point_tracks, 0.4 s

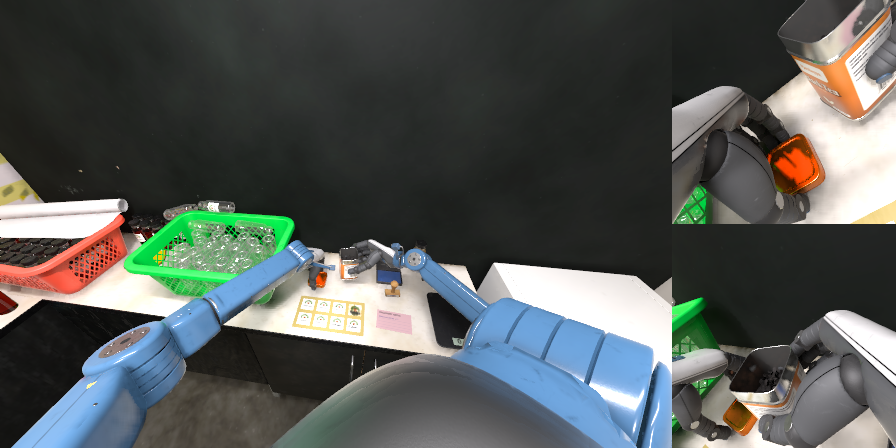R 60 162 949, -86 47 21, -12 -58 80, 67, tips 22 21 177, 29 110 178, 5 110 178, -18 109 173, -39 106 155. L -85 232 984, 0 80 59, -15 59 -80, 79, tips 21 -18 177, 30 -118 178, 6 -118 178, -18 -110 172, -40 -113 155. Camera 790, 0 -81 -59
0: (374.8, 248.9, 0.924)
1: (351.0, 269.4, 0.914)
2: (347.5, 254.4, 0.985)
3: (0.022, 0.021, 0.177)
4: (0.029, 0.110, 0.178)
5: (0.005, 0.110, 0.178)
6: (-0.018, 0.109, 0.173)
7: (-0.039, 0.106, 0.155)
10: (314.1, 256.5, 0.912)
11: (312.9, 285.4, 0.944)
12: (317.9, 267.7, 1.023)
13: (0.021, -0.018, 0.177)
14: (0.030, -0.118, 0.178)
15: (0.006, -0.118, 0.178)
16: (-0.018, -0.110, 0.172)
17: (-0.040, -0.113, 0.155)

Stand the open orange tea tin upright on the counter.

0: (374.2, 252.8, 0.937)
1: (350.5, 271.7, 0.933)
2: (347.6, 259.2, 0.992)
3: (0.024, 0.055, 0.170)
4: (0.030, 0.091, 0.175)
5: (0.006, 0.101, 0.176)
6: (-0.018, 0.104, 0.172)
7: (-0.039, 0.107, 0.155)
10: (313.9, 253.8, 0.904)
11: (312.2, 284.8, 0.929)
12: (318.2, 264.0, 1.021)
13: (0.021, -0.008, 0.176)
14: (0.030, -0.128, 0.178)
15: (0.006, -0.128, 0.178)
16: (-0.018, -0.123, 0.172)
17: (-0.039, -0.124, 0.155)
